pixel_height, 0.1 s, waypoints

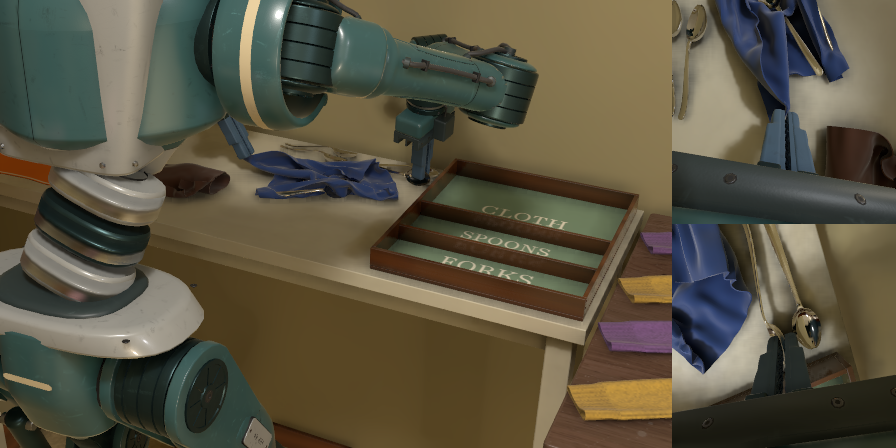R 146 692 1515, -1 98 17, 58 -14 81, 5. L -145 674 1547, 44 88 -17, -57 13 -81, 2. Base. Camera 719, 0 46 89, 100 -1 0

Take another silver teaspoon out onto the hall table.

R420170023500499500503 L243149044500500501501 B500500500
